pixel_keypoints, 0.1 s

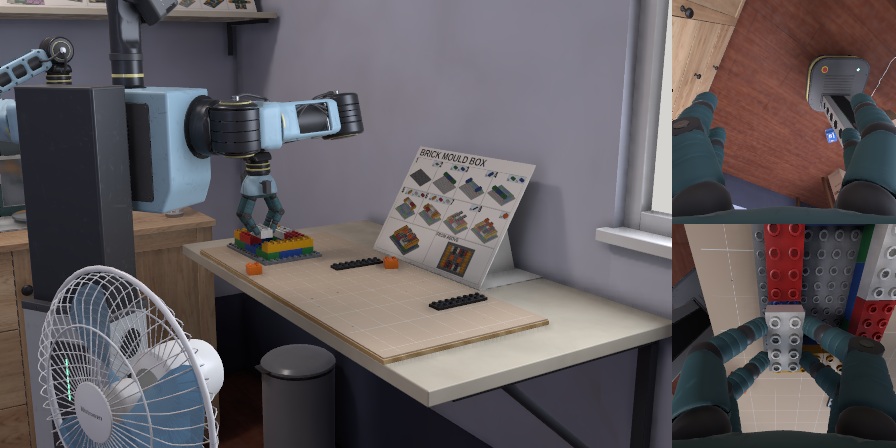R -186 8 1915, 2 97 22, 85 -14 51, 25, tips 19 -19 130, 19 21 131, -19 21 131, -19 -20 131. L -680 -208 1932, 1 98 22, 90 9 -43, 112, tips 19 66 131, 19 -66 131, -19 -66 131, -19 66 131. Base. Camera 510, -1 -98 -22

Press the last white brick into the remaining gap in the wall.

R423435499419507503430505499t500524488i500462478m500462479r500537479 L225302500249377500210373500 B500500500
